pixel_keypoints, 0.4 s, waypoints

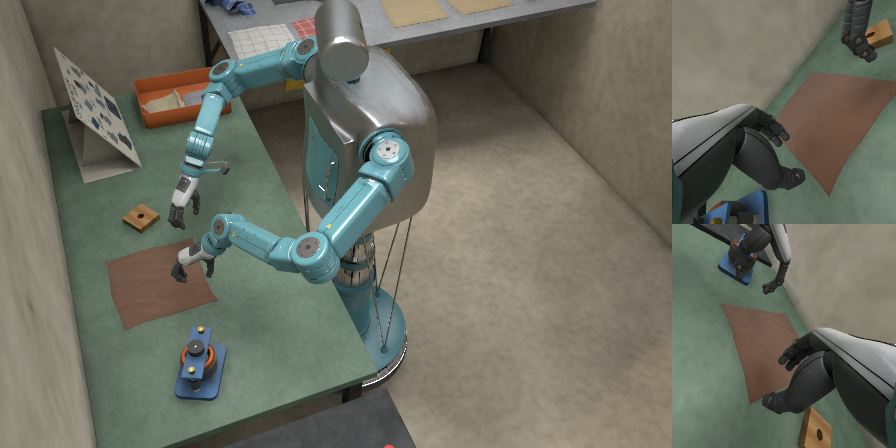R -432 -17 1905, -3 68 73, -52 62 -60, 50, tips 15 14 124, 21 79 125, 4 79 125. L -378 138 1764, -3 68 74, 99 -8 12, 49, tips 15 -15 124, 21 -79 125, 4 -79 125. Base. Camera 1512, 3 -68 -73

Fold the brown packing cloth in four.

R328461499347497496322512502t500500500i500500500m500500500 L340546503358583505334593499t500499500i500501500m500501500 B500500500
